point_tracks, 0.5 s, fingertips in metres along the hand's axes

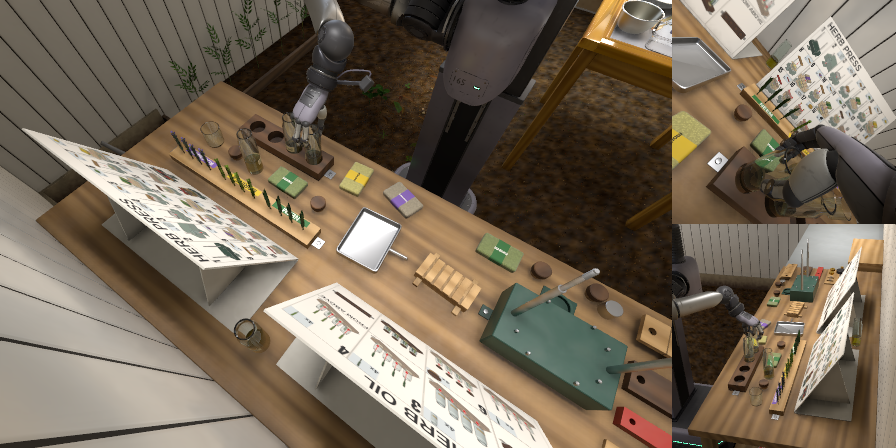R -54 -195 740, 0 49 87, -65 66 -38, 32, tips 12 17 104, 20 61 105, 5 62 105, -9 36 47. Base. Camera 652, 0 -49 -87
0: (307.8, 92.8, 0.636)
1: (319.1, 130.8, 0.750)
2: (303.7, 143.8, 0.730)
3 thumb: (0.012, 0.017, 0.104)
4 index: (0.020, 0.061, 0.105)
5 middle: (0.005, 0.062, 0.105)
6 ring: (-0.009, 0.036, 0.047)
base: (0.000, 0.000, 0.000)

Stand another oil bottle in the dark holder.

0: (307.7, 93.5, 0.637)
1: (320.7, 130.0, 0.753)
2: (302.0, 145.6, 0.729)
3 thumb: (0.012, 0.010, 0.104)
4 index: (0.020, 0.068, 0.106)
5 middle: (0.005, 0.069, 0.105)
6 ring: (-0.009, 0.036, 0.048)
